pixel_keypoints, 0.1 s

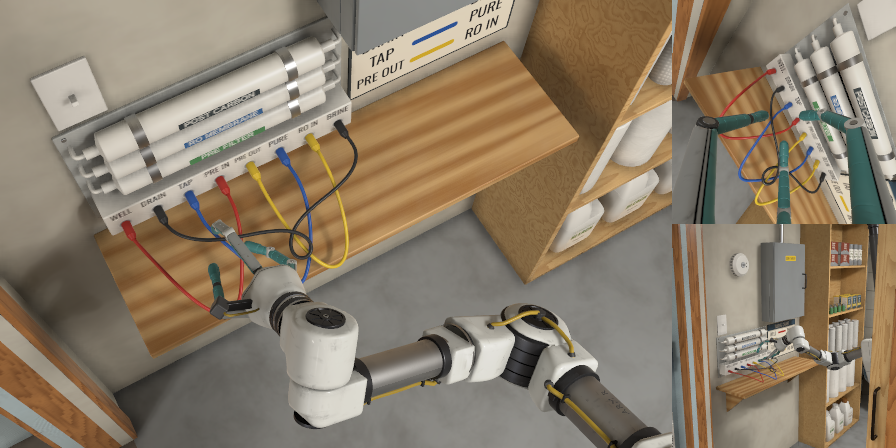R -157 36 1227, -49 -36 80, 54 -84 -6, 54, tips 0 -33 200, 28 17 200, -29 17 200. Base. Camera 2092, 0 -43 -90

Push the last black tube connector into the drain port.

done
